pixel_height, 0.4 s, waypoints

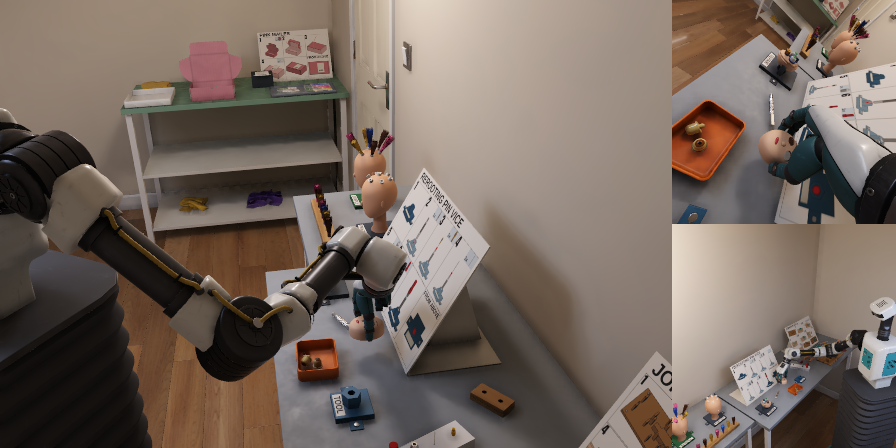R 33 712 1038, 0 100 0, -12 0 99, 49, tips 15 15 125, 25 78 125, 6 79 125, -10 40 60, -21 40 55. Base. Camera 778, -2 42 91, 100 4 0

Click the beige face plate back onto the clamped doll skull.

R365300121500500500485t508561469i495467489m499467486r500501497l500501498 B500500500
